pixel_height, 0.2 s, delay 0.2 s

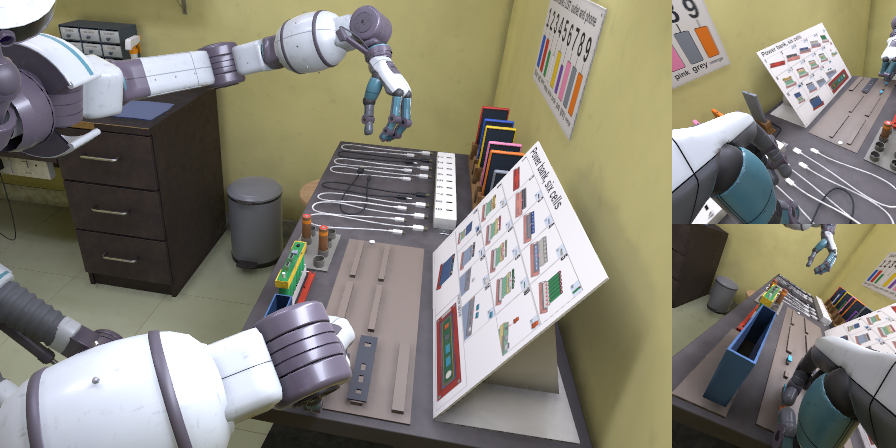R 3 565 511, 5 99 12, 30 -13 95, 0, tips 24 46 133, 27 70 135, 9 54 85. L 116 408 1155, -21 95 -22, -73 -1 68, 30, tips 21 -33 153, 30 -84 155, 6 -83 154. Base. Camera 578, 2 50 87, 100 -4 0

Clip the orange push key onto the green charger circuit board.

R322380028t502508495i502493496m500500496 L377129170500500500501t500500500i500500500m500501500 B500500500
